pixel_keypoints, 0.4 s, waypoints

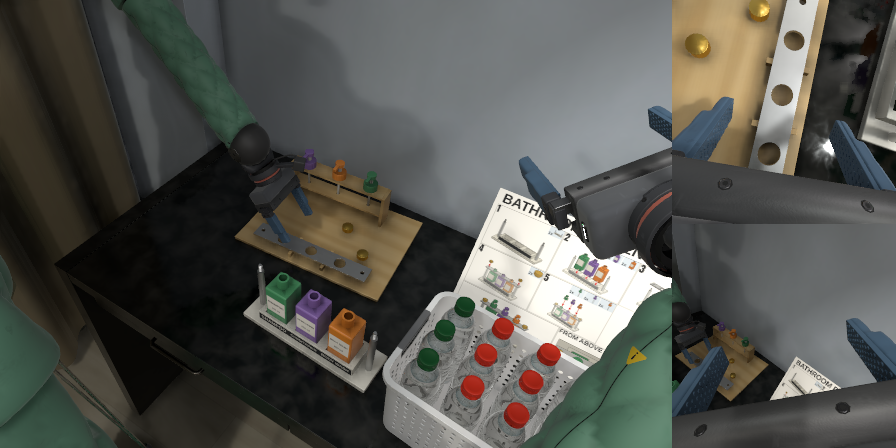R 240 -72 467, -4 -54 84, 91 -36 -19, 110. L -90 -1 1129, 43 79 44, -45 61 -66, 90. Base. Camera 896, 5 -71 -71

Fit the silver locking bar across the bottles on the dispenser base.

R832485498686423499827342499 L434433506448522505472477504 B500500500
